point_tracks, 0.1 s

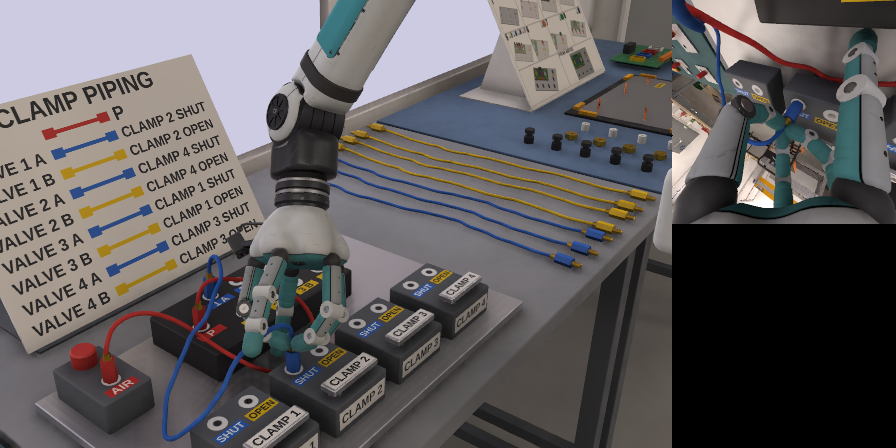R -43 131 799, -4 98 -19, 100 2 -8, 2, tips 0 -11 134, 99 -32 140, 5 7 134, -5 5 135, -89 -29 145. Base. Camera 558, -1 -89 -45
0: (299.4, 235.0, 0.822)
1: (283.6, 347.7, 0.799)
2: (304.5, 348.5, 0.798)
3: (0.000, -0.011, 0.134)
4: (0.099, -0.032, 0.140)
5: (0.005, 0.007, 0.134)
6: (-0.005, 0.005, 0.135)
7: (-0.089, -0.029, 0.145)
base: (0.000, 0.000, 0.000)

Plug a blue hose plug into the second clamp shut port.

0: (299.4, 234.6, 0.821)
1: (282.1, 347.3, 0.799)
2: (305.7, 348.2, 0.797)
3: (0.000, -0.014, 0.132)
4: (0.110, -0.035, 0.131)
5: (0.008, 0.012, 0.132)
6: (-0.008, 0.012, 0.133)
7: (-0.106, -0.035, 0.135)
